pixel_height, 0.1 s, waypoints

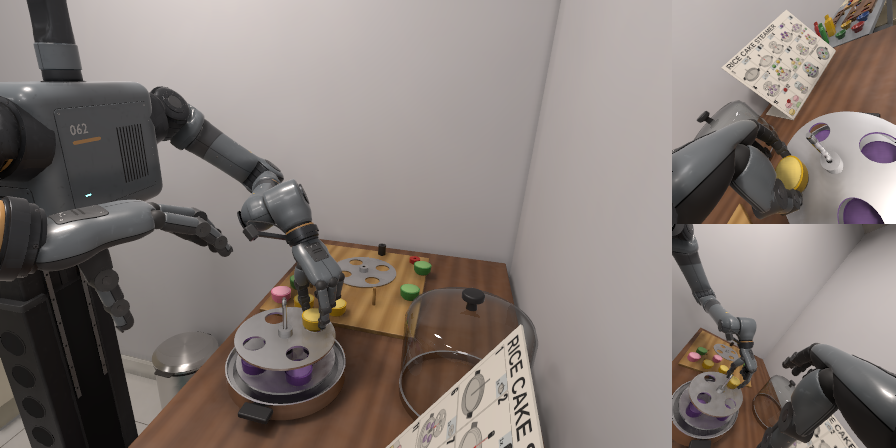R -183 212 391, 35 86 37, 60 -50 62, 96, tips 17 -13 122, 29 106 123, 6 107 125, -18 107 121. L -31 425 647, 1 100 -1, -66 1 75, 27, tips 17 -16 124, 26 -74 125, 6 -45 64, -14 -42 56. Base. Camera 544, 0 35 94, 100 -1 0

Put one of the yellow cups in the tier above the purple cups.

R167276331500501500500 L316314116500501500485t502490499i499511498m500500500r500501501 B500500500
